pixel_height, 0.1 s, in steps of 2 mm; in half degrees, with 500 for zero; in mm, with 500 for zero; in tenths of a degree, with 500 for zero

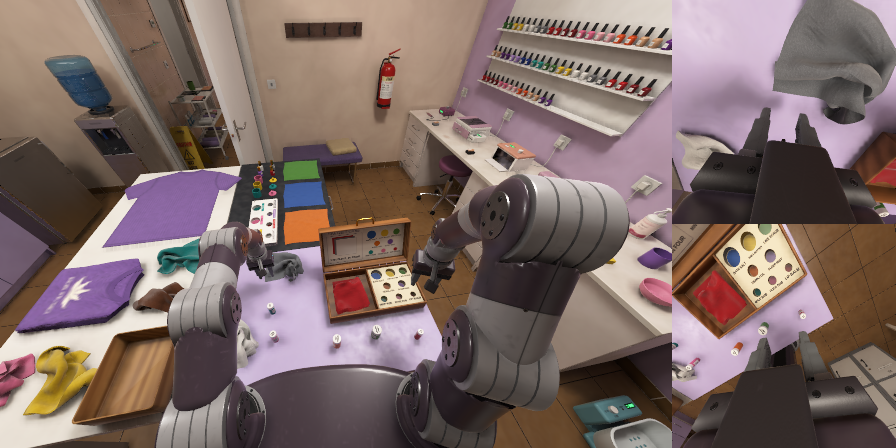R 257 591 347, 2 100 6, 97 0 -24, 42. L -293 817 517, 1 100 0, 97 -1 23, 38. Base. Camera 1699, 0 71 71, 100 0 0

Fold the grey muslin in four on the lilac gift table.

R422281554500500500500 L264272434501499501500 B500500500
